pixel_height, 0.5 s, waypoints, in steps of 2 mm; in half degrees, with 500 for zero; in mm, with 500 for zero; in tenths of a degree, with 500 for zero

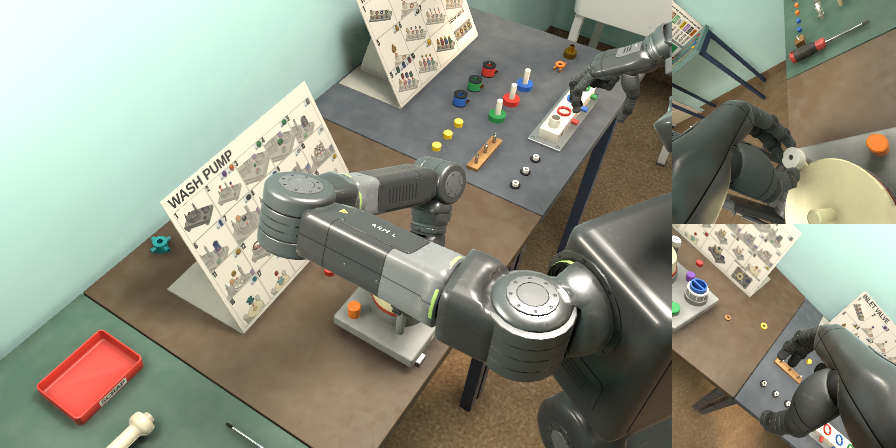R 480 784 1035, 0 100 0, -90 0 43, 62, tips 15 9 124, 24 85 126, 6 85 125, -10 40 66, -22 39 60. L 127 978 749, 1 100 0, 27 0 96, 17, tips 14 -30 124, 24 -65 126, 5 -58 125, -10 -43 56, -22 -41 51. Base. Camera 1927, 0 72 69, 100 -1 0

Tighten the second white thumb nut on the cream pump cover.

R598108572500500500500t500500500i500500500m500500500r500500499l500500500 L403299474501387501518t501510500i500491499m501485500r500502503l501502503 B500500500
